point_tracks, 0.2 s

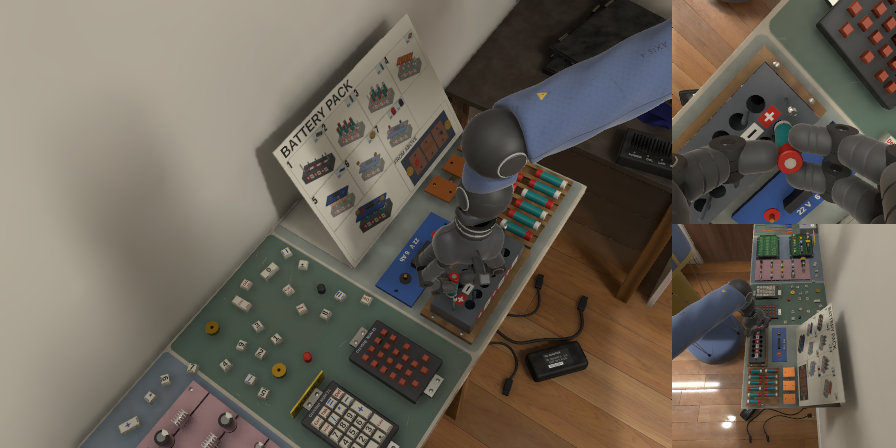R 209 101 1107, 0 56 83, -100 8 -5, 5, tips 0 -15 158, 15 12 160, -15 13 160. Base. Camera 1092, -9 -54 -83
0: (465.9, 244.4, 1.007)
1: (461.0, 279.9, 1.108)
2: (447.0, 281.1, 1.106)
3: (0.000, -0.015, 0.158)
4: (0.015, 0.012, 0.160)
5: (-0.015, 0.013, 0.160)
base: (0.000, 0.000, 0.000)

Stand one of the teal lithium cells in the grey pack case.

0: (466.0, 244.6, 1.012)
1: (459.7, 280.0, 1.112)
2: (448.5, 281.0, 1.111)
3: (0.000, -0.011, 0.155)
4: (0.015, 0.009, 0.158)
5: (-0.015, 0.008, 0.157)
